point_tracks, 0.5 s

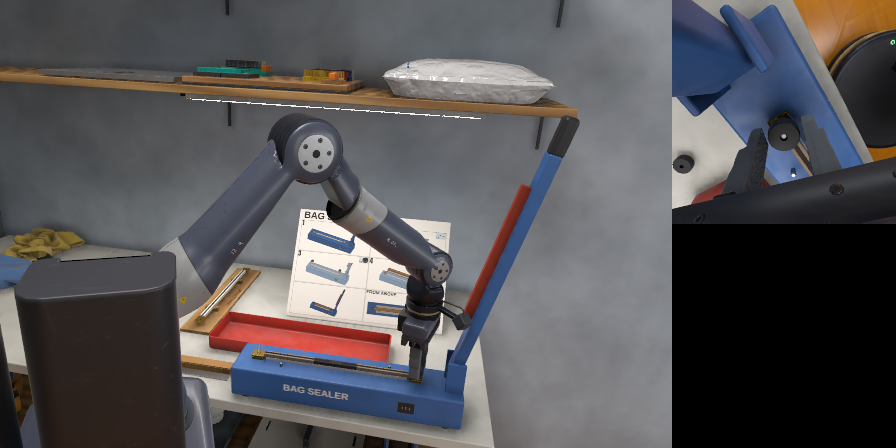R 163 286 1010, -4 95 31, -43 26 -86, 35. Base. Camera 685, 5 -95 -32
0: (422.2, 312.4, 0.973)
1: (420.4, 359.2, 1.034)
2: (412.4, 373.1, 0.986)
base: (0.000, 0.000, 0.000)

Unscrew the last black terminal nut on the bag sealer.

0: (422.2, 312.0, 0.975)
1: (428.2, 363.5, 1.021)
2: (403.9, 367.7, 1.003)
